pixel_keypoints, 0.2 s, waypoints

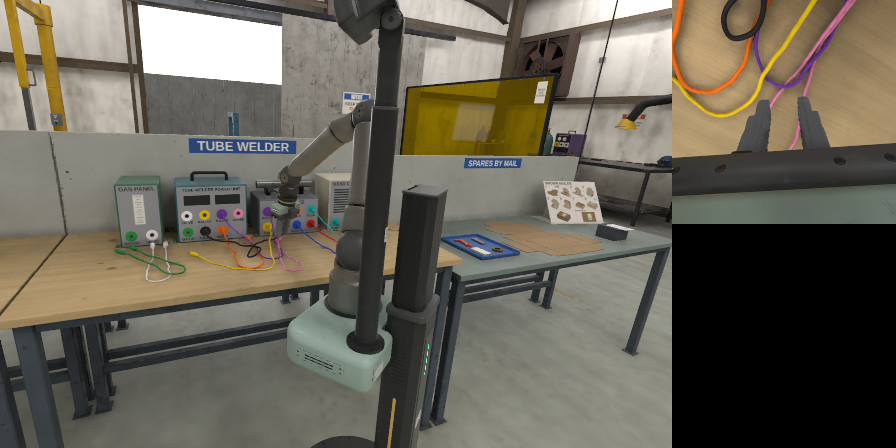R -201 32 1343, -20 88 42, 56 -25 79, 26. Base. Camera 530, 5 -96 -28

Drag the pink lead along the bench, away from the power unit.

R452478474445527467451522470 B500500500
